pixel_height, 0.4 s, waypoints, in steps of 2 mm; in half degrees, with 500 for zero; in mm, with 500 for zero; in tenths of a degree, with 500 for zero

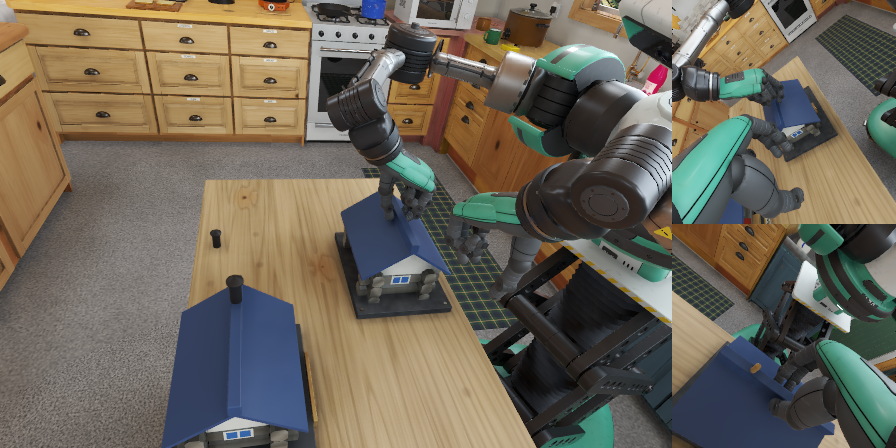R 145 393 567, 0 100 1, 97 0 23, 13, tips 15 32 125, 23 60 125, 5 59 126, -10 43 56, -22 42 51. L 209 324 359, 0 100 0, 26 0 -97, 46, tips 15 -16 125, 24 -77 126, 7 -78 126, -10 -41 66, -21 -39 60. Base. Camera 1280, 6 60 80, 100 -10 0

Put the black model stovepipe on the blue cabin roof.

R395191463500509500524t500487499i500513500m501514500r500499506l500499504 L482269478t500501500i500500500m500500500l500500500 B500500500
